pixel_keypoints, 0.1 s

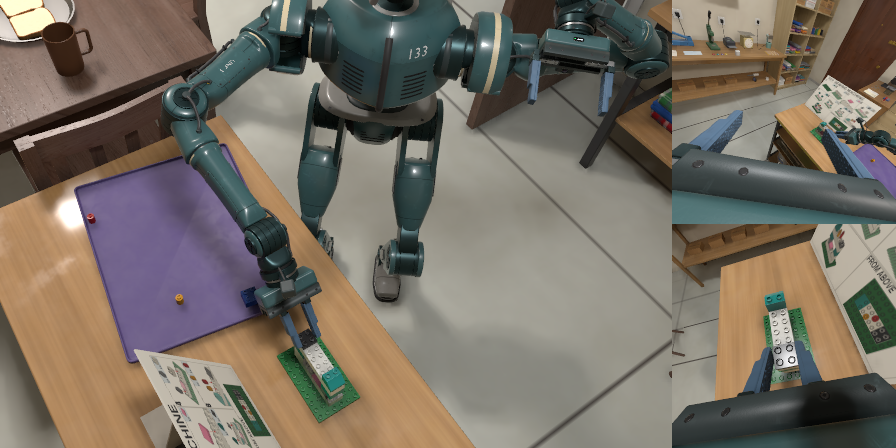R -57 211 1263, 33 90 29, -84 42 -35, 31. L 396 -208 1142, -18 96 -23, -98 -18 3, 110. Base. Camera 1264, 6 -56 -82

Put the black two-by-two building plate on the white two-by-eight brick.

R447586503473663500465671508 L736224500 B500500500
